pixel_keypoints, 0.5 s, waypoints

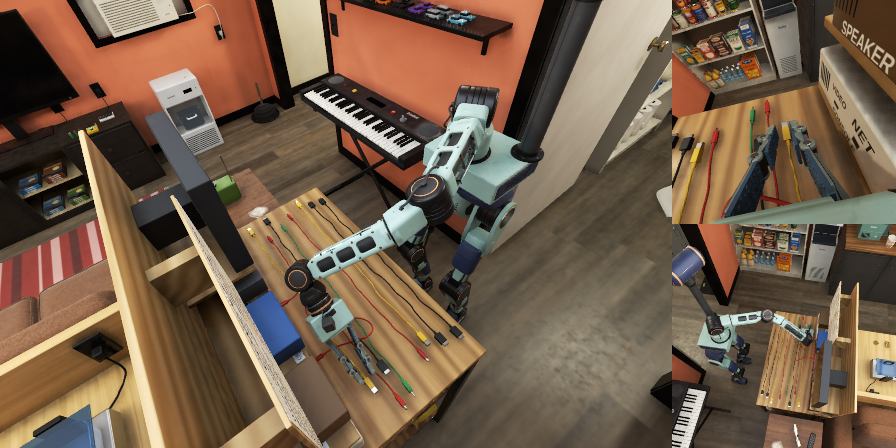R 65 360 797, 53 84 4, -79 51 -34, 23. Base. Camera 889, -11 -66 -74

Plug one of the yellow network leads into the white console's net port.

R501666520534716520521734520 B500500500
